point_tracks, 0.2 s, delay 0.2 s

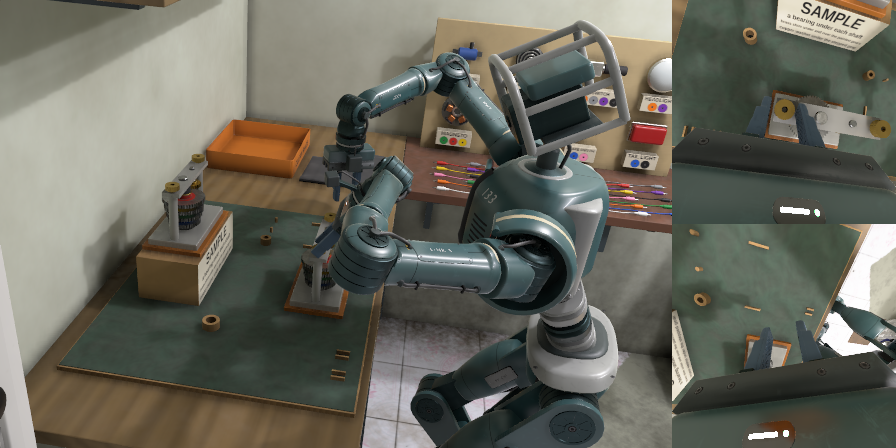R 22 -69 1584, -8 88 47, 94 -8 32, 34. L -31 42 1329, -65 63 43, 15 -45 88, 35. Base. Camera 825, 8 -88 -46
0: (348.8, 146.4, 1.528)
1: (333.5, 194.5, 1.576)
2: (354.7, 193.0, 1.593)
10: (359.9, 205.8, 1.278)
11: (321.9, 237.9, 1.354)
12: (317.3, 251.0, 1.305)
base: (0.000, 0.000, 0.000)

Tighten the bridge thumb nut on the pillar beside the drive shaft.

0: (348.8, 146.4, 1.528)
1: (333.4, 194.5, 1.576)
2: (354.7, 193.0, 1.593)
10: (345.8, 196.6, 1.275)
11: (321.4, 237.9, 1.354)
12: (316.7, 251.0, 1.306)
